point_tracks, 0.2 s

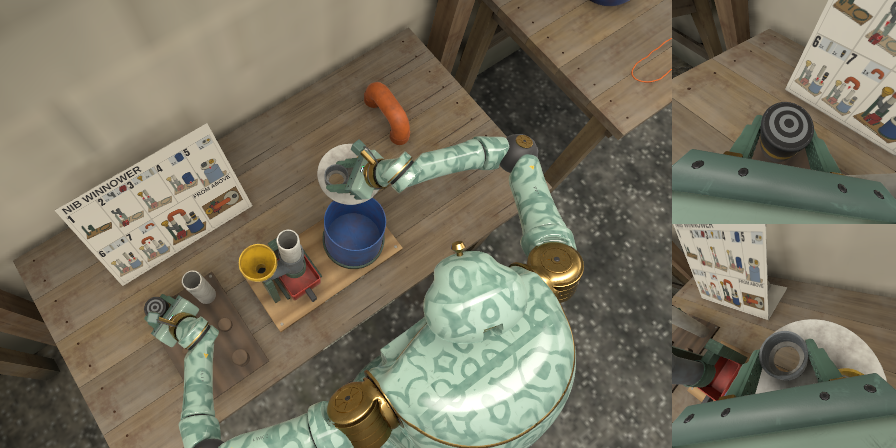R 3 -118 1379, -69 -2 72, 36 -88 32, 59. L -456 218 1418, -68 -20 71, 53 -80 28, 55. Base. Camera 1495, 0 -33 -94
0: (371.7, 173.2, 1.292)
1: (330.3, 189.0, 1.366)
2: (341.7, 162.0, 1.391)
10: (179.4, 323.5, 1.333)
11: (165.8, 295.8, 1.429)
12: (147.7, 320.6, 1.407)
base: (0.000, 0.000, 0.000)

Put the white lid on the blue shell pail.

0: (376.3, 193.2, 1.272)
1: (335.3, 207.4, 1.347)
2: (343.0, 185.2, 1.368)
10: (179.4, 323.6, 1.334)
11: (164.0, 298.5, 1.427)
12: (149.6, 318.2, 1.410)
